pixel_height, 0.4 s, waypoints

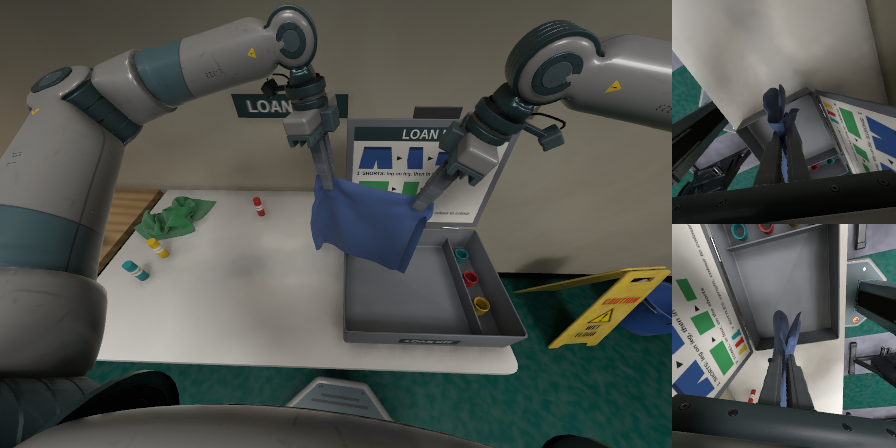R 173 323 341, -28 95 11, -36 0 -93, 7. L -18 322 408, 18 98 -7, 37 0 93, 8. Base. Head 7 49. Camera 710, -1 75 66, 100 1 0

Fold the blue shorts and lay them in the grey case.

R415200388500500499499 L324181388500500499496 B500502501 E500500
